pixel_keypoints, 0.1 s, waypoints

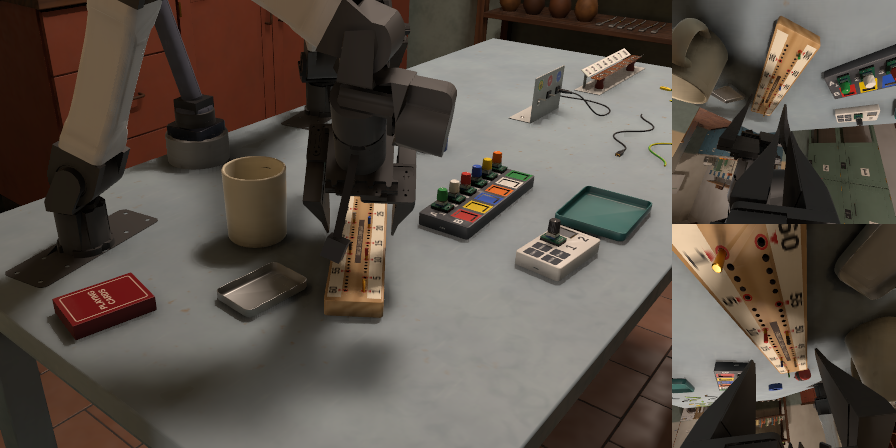R 29 2 849, 5 46 88, -100 -4 8, 75. L 48 -132 894, 9 97 -21, 99 -7 12, 13. Camera 441, 0 -89 -46

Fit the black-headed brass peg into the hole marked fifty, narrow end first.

R520426501562506501484501501 L529214500547343499526344500
